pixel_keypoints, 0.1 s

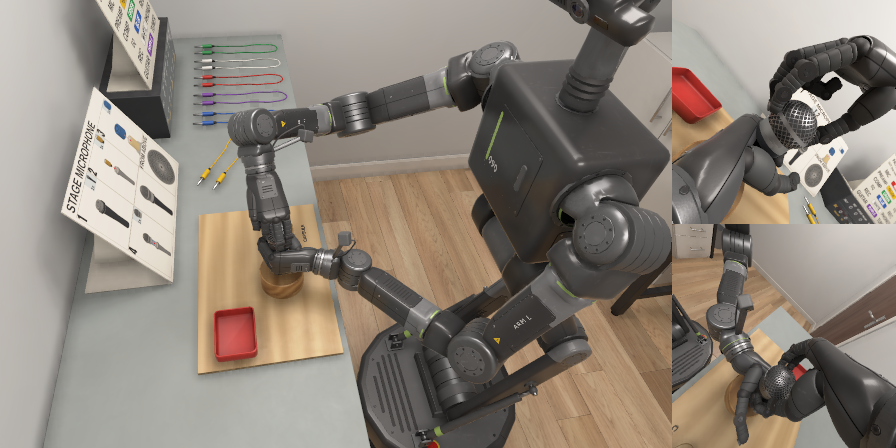R -120 18 1008, -5 67 74, 33 71 -62, 47, tips 15 14 124, 24 76 126, 6 75 125, -10 43 56, -22 41 51. L -163 16 1079, -65 -63 43, 76 -46 46, 4, tips 15 -16 124, 17 -34 89, 5 -35 70, -9 -32 64, -19 -29 68. Base. Camera 951, 5 -67 -74

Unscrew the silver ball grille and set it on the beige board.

R439450499438499494445525504t504538489i497481496m500483495r500500500l501499501 L459563500431504501420514499t500500500i500501500m500497495r499497494l502499500 B500500500
